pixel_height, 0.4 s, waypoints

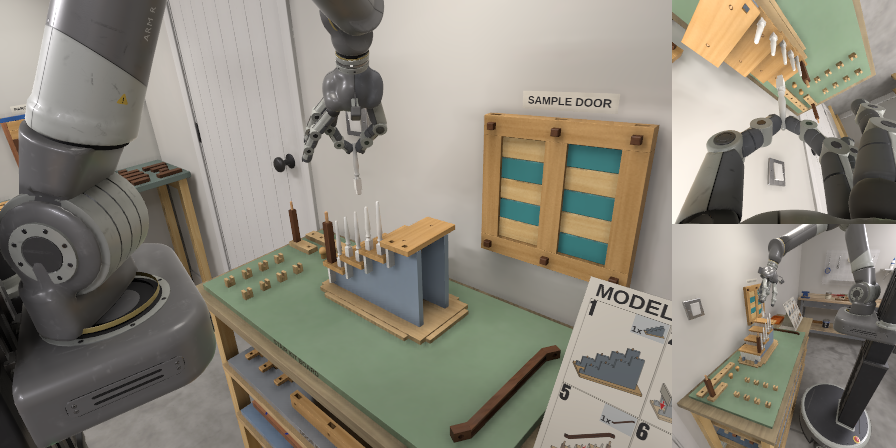R 12 233 924, -6 91 41, -100 -8 3, 1, tips 0 -15 175, 30 96 176, 0 10 178, -30 96 176. Base. Camera 647, -4 41 91, 99 11 0

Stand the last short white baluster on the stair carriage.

R374136448507469502499t500511495i500500500m500482492r500500500
